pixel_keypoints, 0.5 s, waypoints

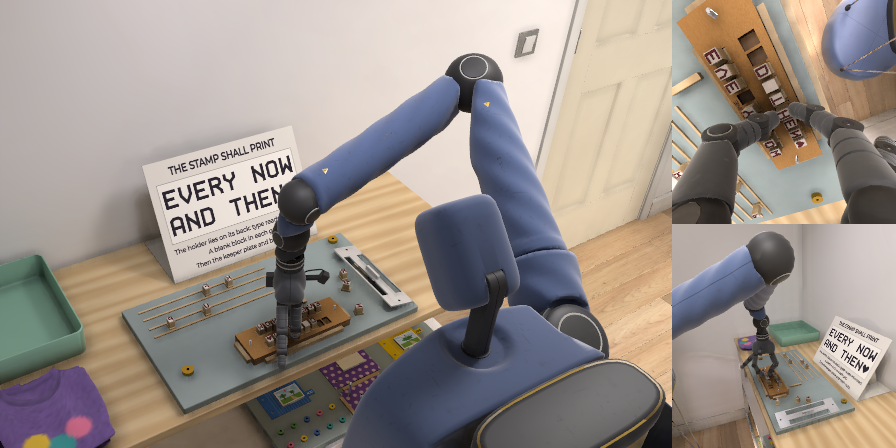R -109 228 1764, -7 80 60, 7 61 -79, 65, tips 0 -17 177, 15 15 178, -15 126 155. Base. Camera 1310, 6 -80 -60

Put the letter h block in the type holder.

R452592501450634500451671503t500502500i500500501m500500500 B500500500
